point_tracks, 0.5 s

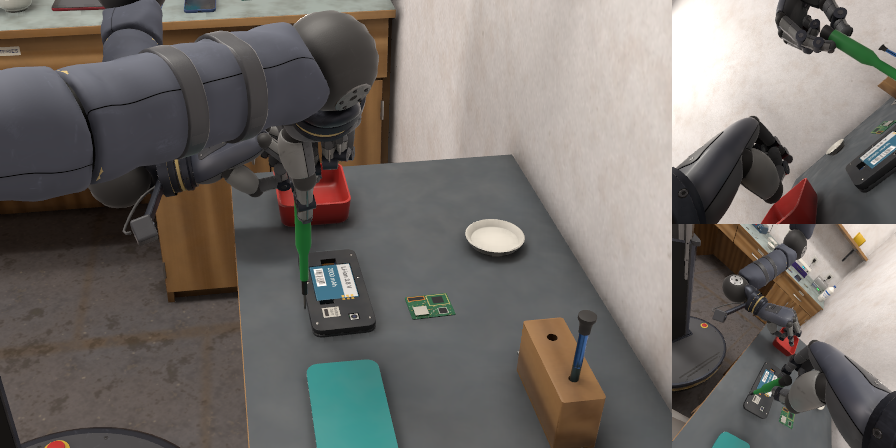R -30 -21 850, 4 81 59, -17 -57 80, 2, tips 17 35 124, 17 59 125, 6 45 63, -10 43 56, -22 42 50. L -31 -58 1034, 85 30 43, -50 68 53, 0, tips 21 -44 80, 18 -48 125, 6 -43 74, -10 -40 67, -22 -39 60. Base. Camera 1489, -1 -83 -56
0: (296.3, 89.3, 0.779)
1: (305.6, 207.3, 0.841)
2: (302.4, 194.5, 0.858)
3: (0.017, 0.035, 0.124)
4: (0.017, 0.059, 0.125)
5: (0.006, 0.045, 0.063)
6: (-0.010, 0.043, 0.056)
7: (-0.022, 0.042, 0.050)
10: (216.1, 139.4, 0.983)
11: (304.9, 180.1, 1.040)
12: (313.2, 168.1, 1.029)
13: (0.021, -0.044, 0.080)
14: (0.018, -0.048, 0.125)
15: (0.006, -0.043, 0.074)
16: (-0.010, -0.040, 0.067)
17: (-0.022, -0.039, 0.060)
base: (0.000, 0.000, 0.000)

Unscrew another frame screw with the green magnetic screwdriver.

0: (292.8, 74.3, 0.807)
1: (296.6, 190.2, 0.867)
2: (309.3, 181.3, 0.880)
3: (0.020, 0.057, 0.115)
4: (0.020, 0.036, 0.115)
6: (-0.011, 0.042, 0.056)
10: (216.4, 139.1, 0.985)
11: (305.1, 179.7, 1.041)
12: (313.4, 167.6, 1.030)
14: (0.017, -0.048, 0.124)
15: (0.006, -0.043, 0.075)
